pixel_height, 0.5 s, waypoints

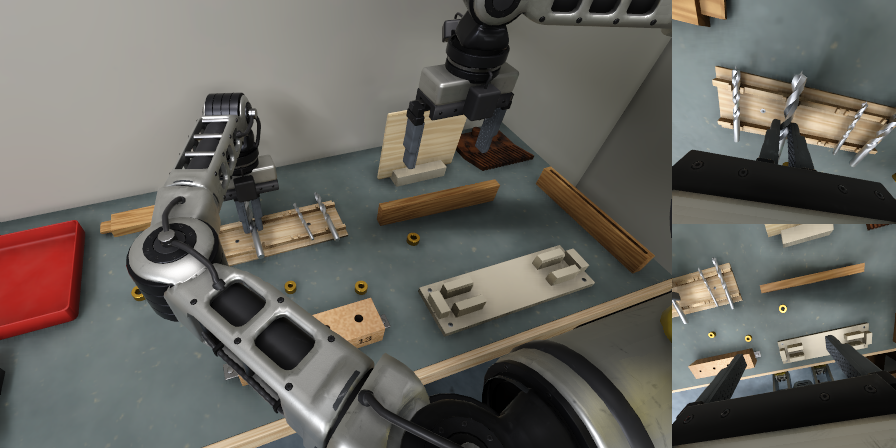R 169 341 457, 0 100 0, 94 0 34, 110. L -140 536 483, 7 98 -19, 94 -1 33, 12. Base. Camera 577, 2 74 67, 100 -3 0

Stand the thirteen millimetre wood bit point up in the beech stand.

R447149237 L257217081534531480488 B500500500
